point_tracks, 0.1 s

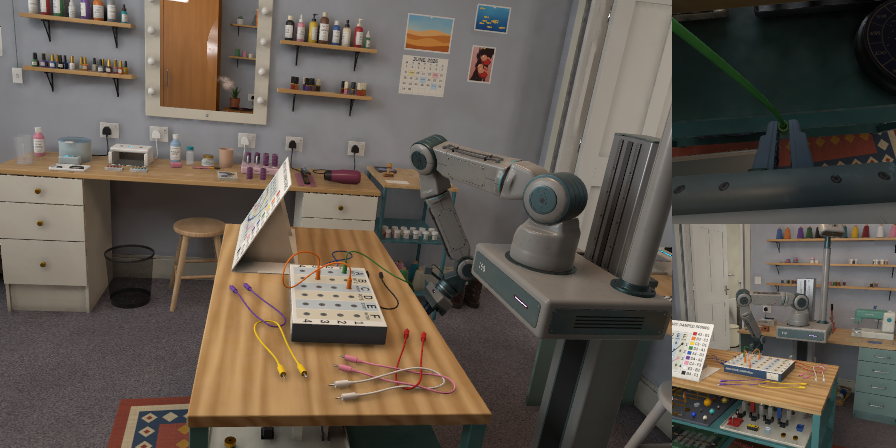R 236 292 1594, -67 73 14, -14 -31 94, 10. Base. Camera 1393, 9 -95 -29
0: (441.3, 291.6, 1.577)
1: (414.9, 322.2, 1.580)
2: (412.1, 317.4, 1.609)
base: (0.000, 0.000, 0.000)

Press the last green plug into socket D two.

0: (446.8, 276.5, 1.583)
1: (419.5, 305.8, 1.595)
2: (417.8, 302.6, 1.613)
